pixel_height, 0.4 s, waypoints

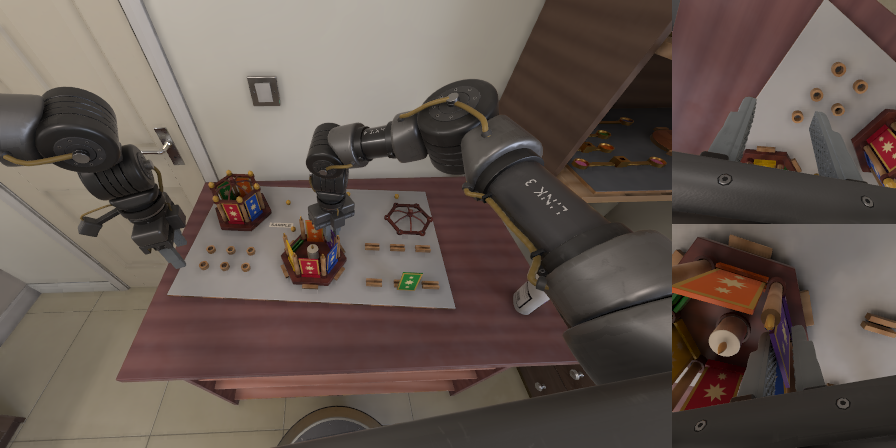R -11 573 464, 0 100 0, 89 0 46, 16. L -334 458 324, 0 100 0, -33 1 94, 50. Base. Camera 663, 0 75 66, 100 0 0

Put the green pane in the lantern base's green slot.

R331228115 L178251205500500500500
